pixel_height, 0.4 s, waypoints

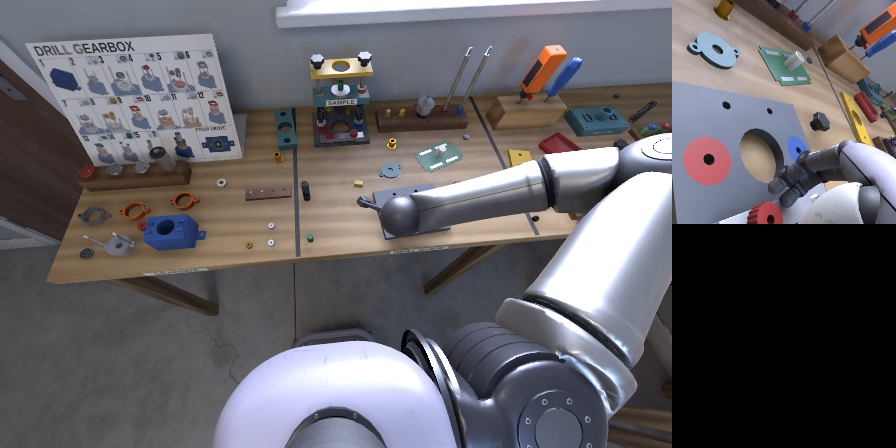R 173 571 290, 0 100 0, 74 0 68, 34, tips 13 16 105, 20 62 105, 5 63 105, -9 34 55. Base. Head -6 63. Camera 611, 0 89 45, 100 0 0

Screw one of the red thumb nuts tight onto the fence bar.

R406224041500379500501t500500500i500501500m500500500r500500499 B500500500 E500499
